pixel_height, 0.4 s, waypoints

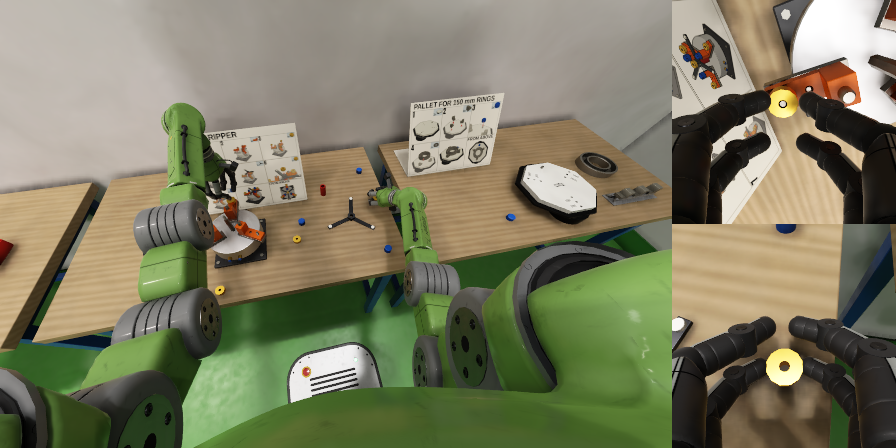R 169 714 630, -28 66 70, 93 0 38, 8, tips 18 -13 144, 18 11 143, -18 20 146, -18 -20 146. L -374 571 513, 0 100 0, -15 0 -99, 20, tips 18 18 147, 18 -18 147, -18 -18 147, -18 18 147. Base. Camera 742, 0 83 56, 100 0 0

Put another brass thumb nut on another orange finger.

R375193028500500500512t500494502i500507503m500498501r500502500 L225191171500500500501t500500500i500500500m500500500r500500500 B500500500
